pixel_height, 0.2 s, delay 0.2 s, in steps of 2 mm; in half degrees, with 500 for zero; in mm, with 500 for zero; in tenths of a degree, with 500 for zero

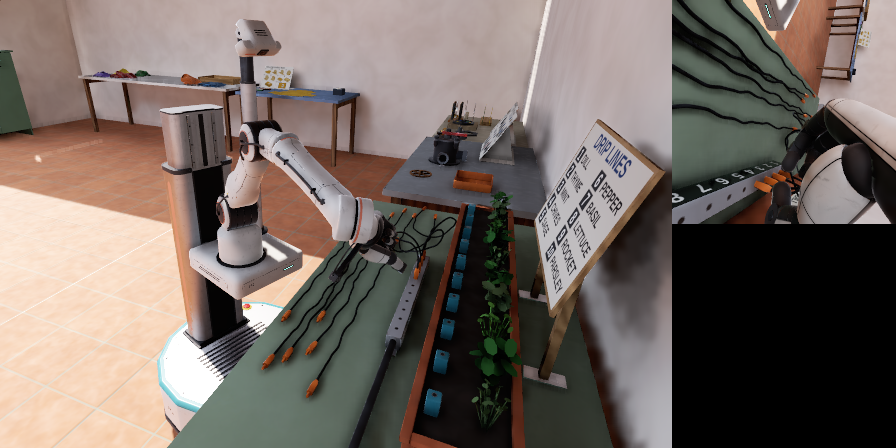R 167 512 860, 74 64 22, -39 13 91, 5, tips 24 48 154, 25 86 157, 9 62 105, -14 57 94, -30 55 85. Base. Camera 1420, 1 43 90, 100 -3 0

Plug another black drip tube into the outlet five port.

R383274454471475519500t500499500i499500500m500500500r500500500l500500500 B500500500
